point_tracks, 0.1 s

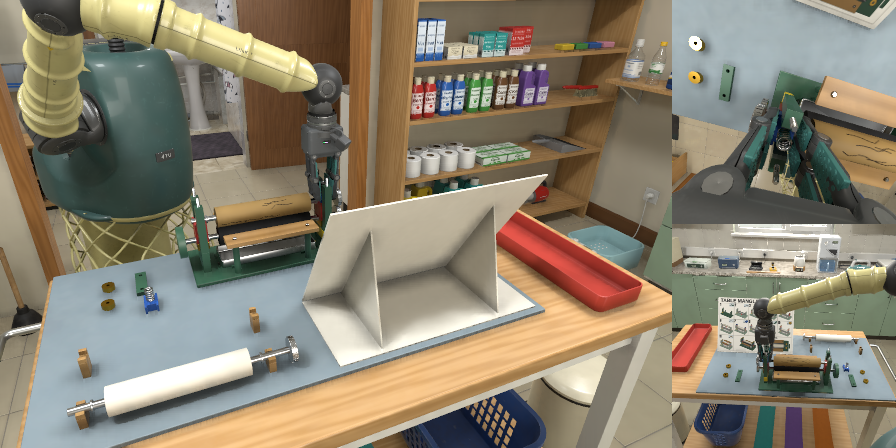R -31 -82 1073, -1 89 46, -92 17 -35, 24. Base. Camera 1439, 0 -89 -46
0: (321.0, 136.4, 1.018)
1: (330.4, 186.0, 1.080)
2: (312.3, 188.8, 1.065)
base: (0.000, 0.000, 0.000)

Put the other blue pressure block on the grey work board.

0: (320.8, 125.4, 1.007)
1: (328.5, 176.5, 1.067)
2: (314.0, 178.6, 1.055)
